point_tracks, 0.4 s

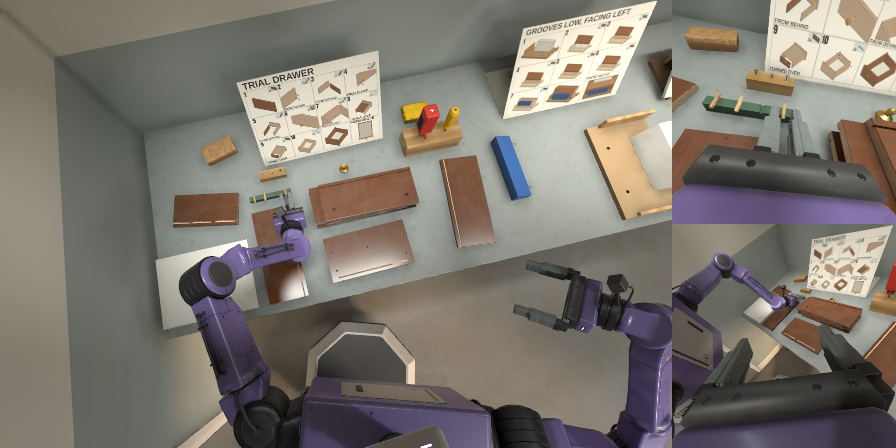R 393 131 762, -85 -24 47, 45 -80 40, 94. L -162 -83 1203, -20 -75 63, 97 -22 5, 16. Base. Camera 2008, -1 -24 -97
0: (594.3, 306.9, 0.705)
1: (518.6, 311.4, 0.739)
2: (532.1, 263.3, 0.784)
10: (289.9, 225.2, 1.128)
11: (290.7, 196.2, 1.204)
12: (279.8, 198.6, 1.202)
base: (0.000, 0.000, 0.000)

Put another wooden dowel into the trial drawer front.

0: (594.1, 307.0, 0.705)
1: (518.4, 311.5, 0.738)
2: (531.9, 263.4, 0.784)
10: (289.8, 222.8, 1.140)
11: (290.7, 194.0, 1.215)
12: (279.9, 196.5, 1.214)
